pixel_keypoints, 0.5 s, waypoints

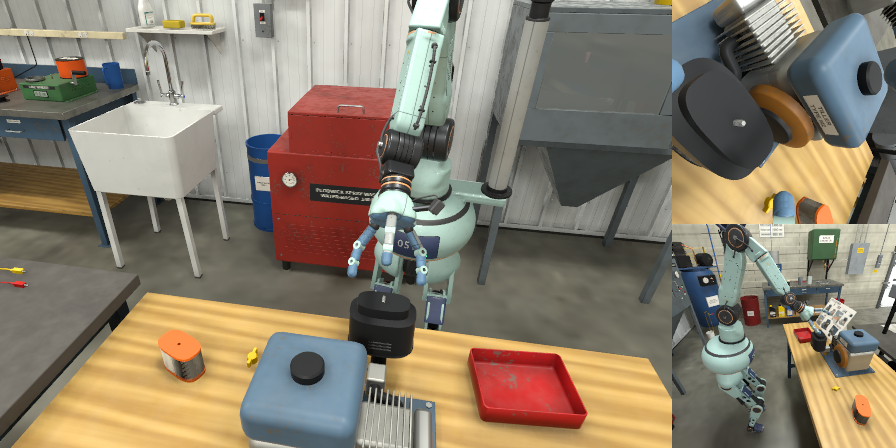R 93 83 767, -15 93 -34, -91 -27 -33, 134, tips 0 -75 147, 65 37 147, -65 37 147. Base. Camera 740, 1 -86 -51

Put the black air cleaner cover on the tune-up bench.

R553518511582621513509595510t500500500i500500500m500500500 B500500500
